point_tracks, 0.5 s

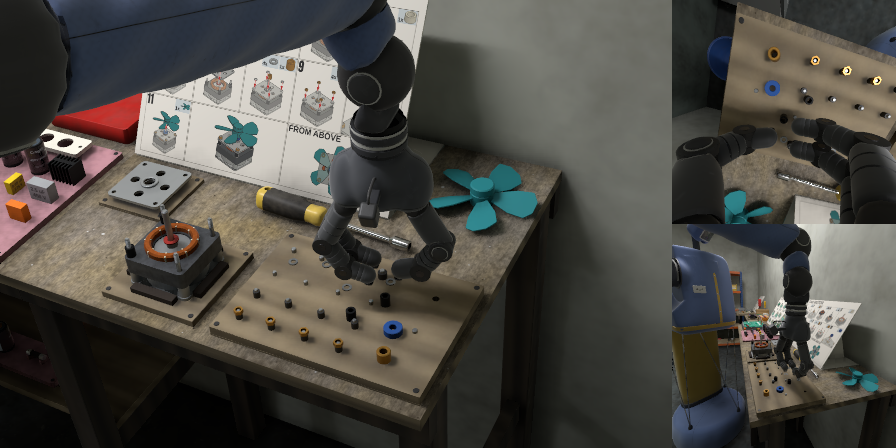R 57 57 1099, 7 79 61, -96 -11 24, 15, tips 0 -19 158, 15 18 160, -15 18 160. Camera 766, -7 -78 -62
0: (380.5, 188.3, 1.026)
1: (399.1, 274.4, 1.095)
2: (369.6, 270.8, 1.103)
3: (0.000, -0.019, 0.158)
4: (0.015, 0.018, 0.160)
5: (-0.015, 0.018, 0.160)

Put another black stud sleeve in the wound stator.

0: (380.4, 194.0, 1.030)
1: (399.3, 279.4, 1.099)
2: (369.9, 275.9, 1.107)
3: (0.000, -0.020, 0.158)
4: (0.015, 0.017, 0.160)
